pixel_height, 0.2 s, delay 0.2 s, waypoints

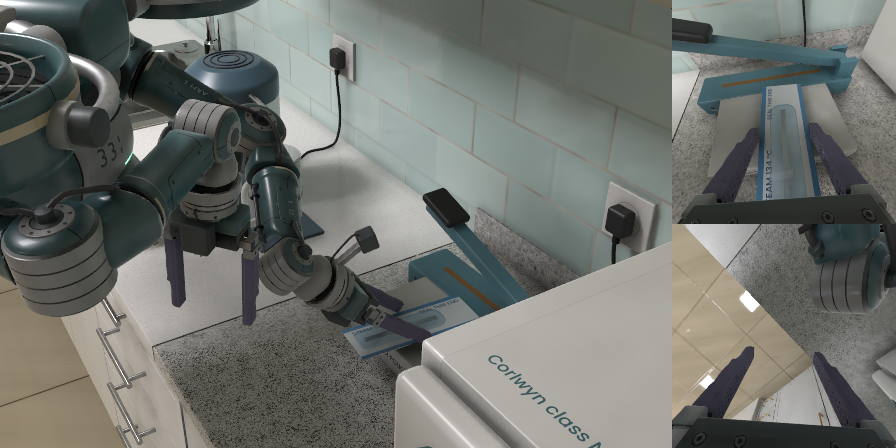R -155 591 810, -6 100 4, 95 7 -32, 80. L 89 729 956, 71 63 33, 42 0 -91, 69. Camera 813, -1 51 86, 100 2 0

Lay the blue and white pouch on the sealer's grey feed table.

R213303221500501500500 L411319085500491500497
